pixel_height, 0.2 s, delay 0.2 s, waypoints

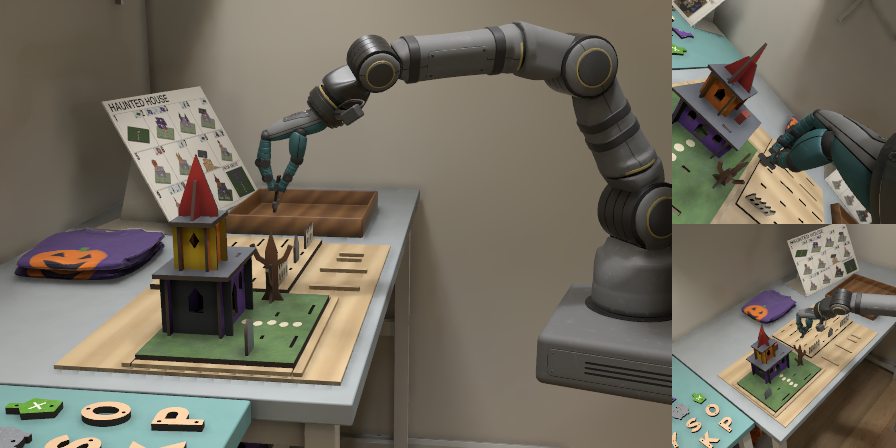R -86 223 1176, -17 98 3, -98 -17 13, 0, tips 13 32 105, 18 45 106, 3 45 106. Base. Camera 415, 0 23 97, 100 1 0

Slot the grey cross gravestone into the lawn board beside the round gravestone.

R271205182502499508499t501506498i499496499m500497499 B500500500
